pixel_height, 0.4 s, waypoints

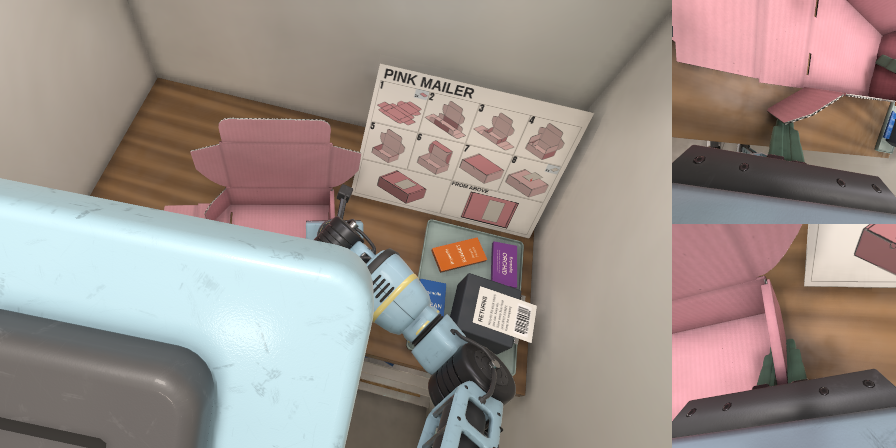R 48 893 433, -1 83 55, 100 -2 4, 9. L -217 891 287, 49 83 26, 87 -48 -10, 0. Base. Camera 915, 6 90 44, 100 -6 0

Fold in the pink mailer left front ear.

R331227014503499498491 L192262022492503496501 B500500500
